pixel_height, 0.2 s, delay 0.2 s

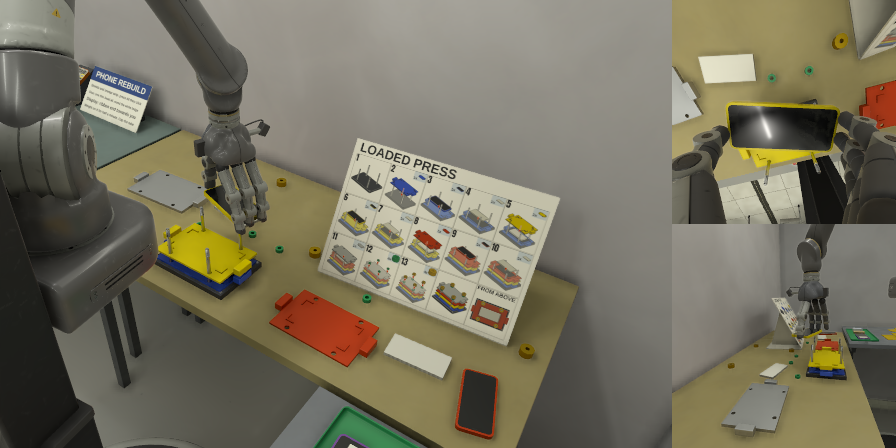R -181 645 966, 1 100 0, 63 -1 -78, 141, tips 0 -85 176, 30 79 178, 0 79 178, -30 95 176. Base. Camera 794, 4 58 81, 100 -7 0

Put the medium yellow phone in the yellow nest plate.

R206209147499471500485t500516504i500489502m500489502r500500500 B500500500
